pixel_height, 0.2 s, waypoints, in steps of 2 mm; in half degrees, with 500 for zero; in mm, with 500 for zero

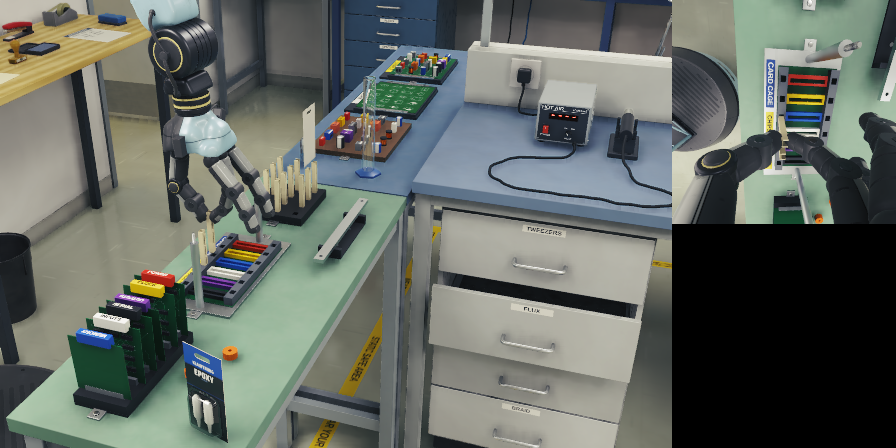R -218 615 1241, 7 100 -3, 94 -7 -33, 1, tips 0 -13 175, 30 95 176, 0 11 178, -30 95 176. Camera 1470, 0 46 89, 100 0 0

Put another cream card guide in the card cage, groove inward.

R208210427500500500499t500529483i500500500m500454469r500500500
